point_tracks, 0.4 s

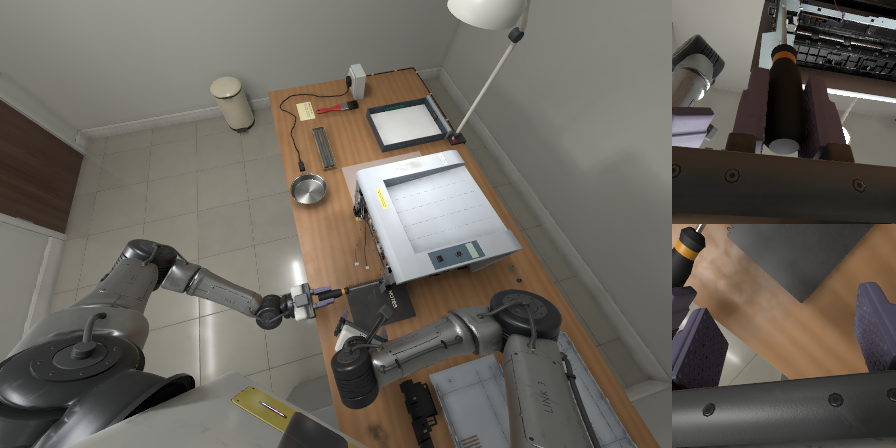R 68 266 573, 20 -3 98, 90 39 -17, 94. L -21 212 664, 97 -23 10, -25 -86 44, 24. Base. Head 24 66. Camera 826, 0 -41 -91
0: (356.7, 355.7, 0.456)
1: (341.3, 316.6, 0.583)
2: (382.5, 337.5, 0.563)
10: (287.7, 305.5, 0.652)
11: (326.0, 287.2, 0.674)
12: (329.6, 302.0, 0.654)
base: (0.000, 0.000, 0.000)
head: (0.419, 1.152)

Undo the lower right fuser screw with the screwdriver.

0: (356.8, 355.7, 0.455)
1: (341.5, 316.7, 0.583)
2: (382.6, 337.6, 0.563)
10: (288.1, 306.2, 0.652)
11: (327.6, 292.7, 0.660)
12: (328.8, 297.7, 0.669)
head: (0.418, 1.151)
